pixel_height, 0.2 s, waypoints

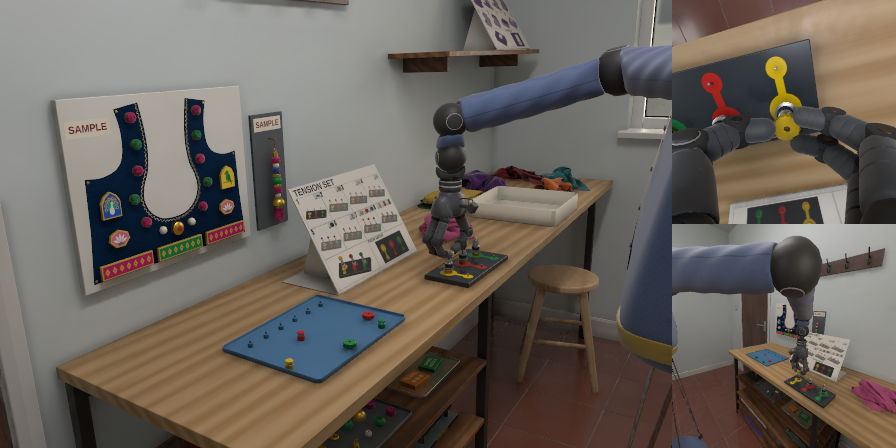R 287 513 1530, 0 100 0, -80 0 -60, 15, tips 0 -20 158, 15 18 160, -15 18 160. Camera 581, -1 26 96, 100 4 0

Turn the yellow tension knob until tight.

R449254067500547500485t500503499i500495498m500495498
